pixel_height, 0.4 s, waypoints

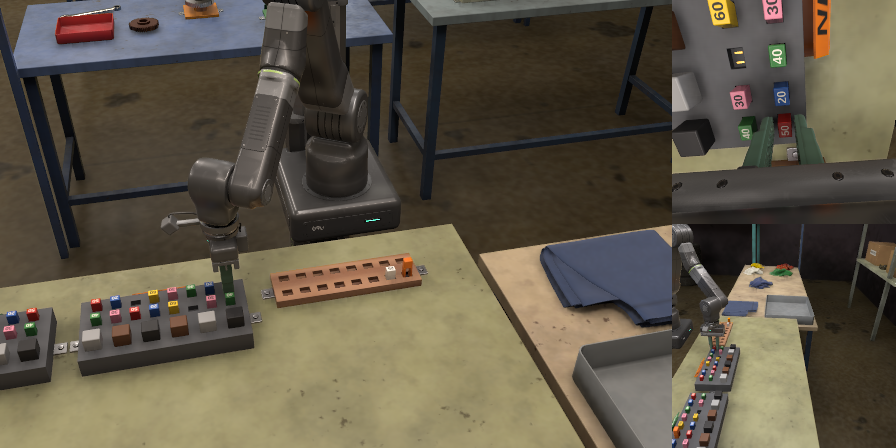R -205 914 1042, 1 100 0, -22 0 98, 21. Base. Camera 971, 0 60 80, 100 0 0

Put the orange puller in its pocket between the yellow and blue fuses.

R228275071500500500500 B500500500
